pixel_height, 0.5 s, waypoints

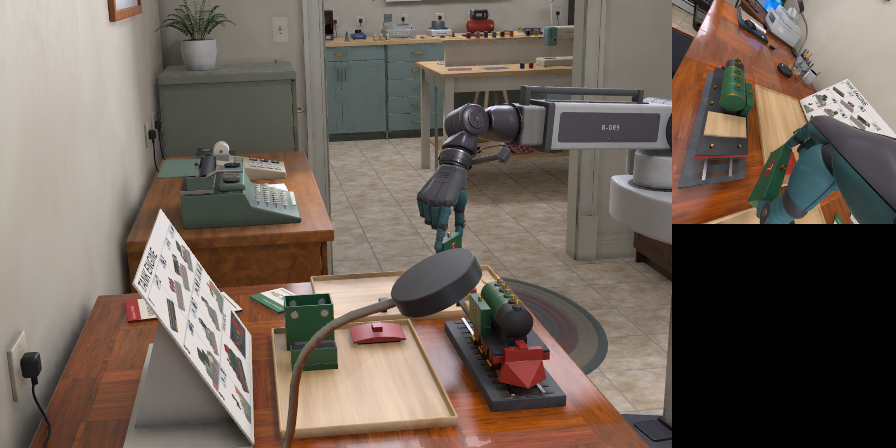R 196 480 1623, -1 100 0, -53 0 -85, 47, tips 15 0 122, 15 90 122, 7 32 70, -8 28 65, -17 31 56. Base. Camera 659, -1 26 96, 100 3 0

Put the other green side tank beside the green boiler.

R487232216500458499485t499522499i501485501m500500500r500501498l501500501 B500500500
